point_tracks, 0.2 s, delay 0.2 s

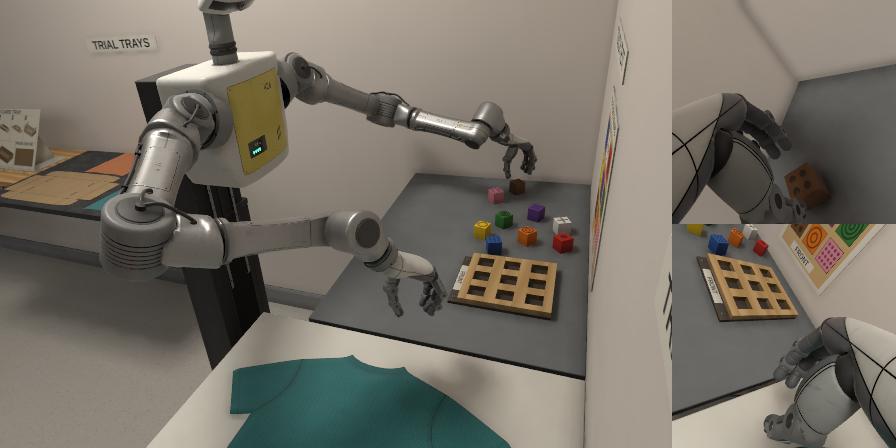R 150 161 978, 9 87 48, 96 -21 20, 38, tips 14 24 134, 25 78 136, 7 78 136, -11 79 131. L 596 -169 1621, 13 87 47, -94 26 -22, 54, tips 13 -16 134, 25 -86 135, 7 -86 135, -12 -86 131. Base. Camera 1528, -11 -88 -47
0: (410.0, 253.6, 0.920)
1: (397.1, 308.6, 0.972)
2: (424.6, 301.5, 0.984)
3: (0.014, 0.024, 0.134)
4: (0.025, 0.078, 0.136)
5: (0.007, 0.078, 0.136)
6: (-0.011, 0.079, 0.131)
10: (519.1, 136.2, 1.564)
11: (507.8, 173.9, 1.613)
12: (527.2, 168.5, 1.629)
13: (0.013, -0.016, 0.134)
14: (0.025, -0.086, 0.135)
15: (0.007, -0.086, 0.135)
16: (-0.012, -0.086, 0.131)
base: (0.000, 0.000, 0.000)

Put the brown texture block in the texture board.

0: (410.0, 253.7, 0.920)
1: (397.2, 308.7, 0.972)
2: (424.7, 301.6, 0.983)
5: (0.007, 0.079, 0.136)
10: (518.9, 139.7, 1.570)
11: (508.9, 176.9, 1.620)
12: (525.8, 172.1, 1.634)
13: (0.013, -0.023, 0.133)
14: (0.025, -0.083, 0.135)
15: (0.007, -0.085, 0.135)
16: (-0.012, -0.084, 0.131)
